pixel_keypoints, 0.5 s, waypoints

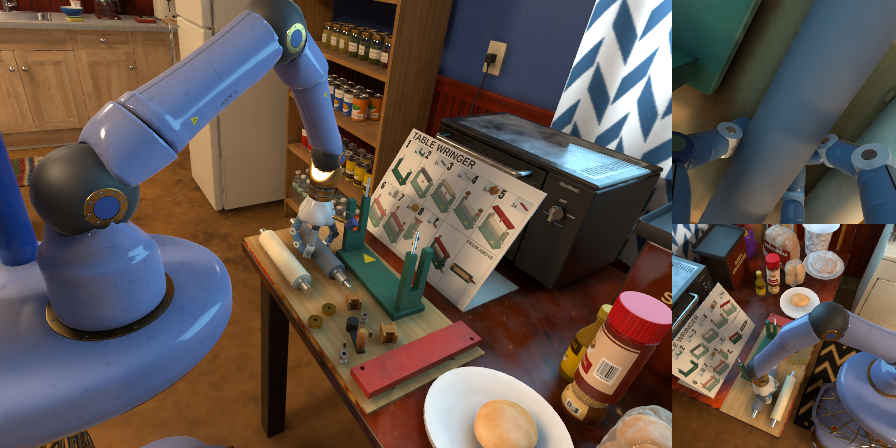R -63 67 1007, -19 87 46, -84 10 -54, 27, tips 0 -34 146, 8 14 140, -7 14 140. Base. Camera 606, 9 -85 -51

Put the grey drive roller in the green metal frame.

R472437450480505454458507465t500507499i511498504m488498505 B500500500
